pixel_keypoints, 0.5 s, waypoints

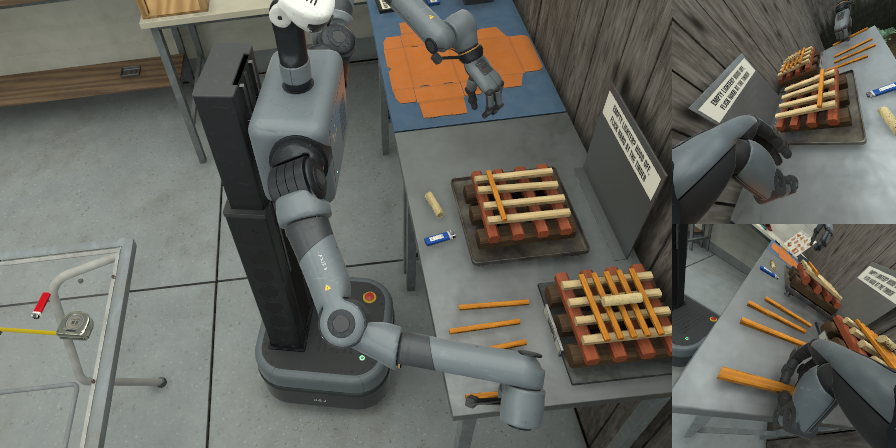R 366 366 1306, 9 63 78, 29 -76 58, 1, tips 18 32 107, 25 56 108, 6 44 72, -13 40 64. L 387 -309 1624, 10 63 77, -67 -53 52, 25, tips 17 -26 124, 25 -67 125, 6 -68 124, -13 -40 67. Base. Camera 2100, -9 -63 -77

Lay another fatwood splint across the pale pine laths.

R681633522669682519672675516t501506498i500494498m500500495r500500495 L647271500635320501651333499t500500500i500500500m500501500r500500499 B500500500
